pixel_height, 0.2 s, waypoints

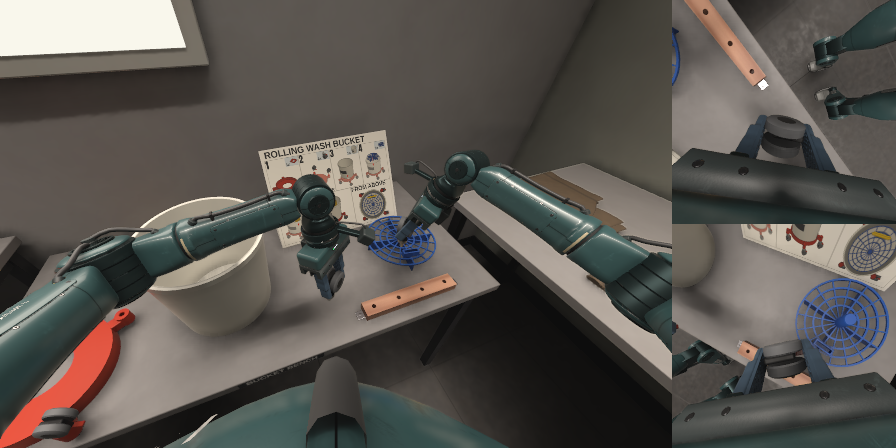R 172 430 459, -36 92 17, 51 4 86, 47. L -6 450 313, 15 98 -13, -49 -4 -87, 47. Base. Head 0 42. Camera 630, 0 67 74, 100 0 0

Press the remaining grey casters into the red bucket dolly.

R399220220500519500490 L319286184501519500490 B500500500 E500500
